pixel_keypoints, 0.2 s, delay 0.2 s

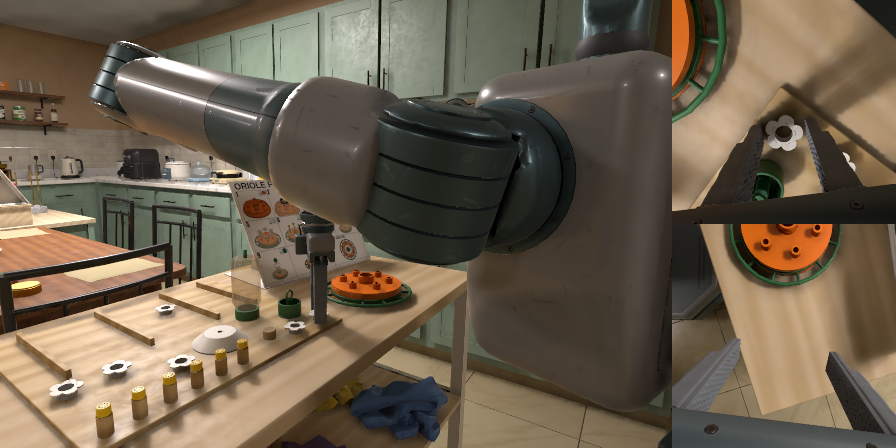R 259 -34 1076, -20 98 6, -47 -15 87, 97. L -35 176 817, 0 99 17, 16 17 -97, 48. Base. Camera 1154, 0 -99 -17

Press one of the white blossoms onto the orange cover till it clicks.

R606413500 L481539499483632512481619486 B500500500
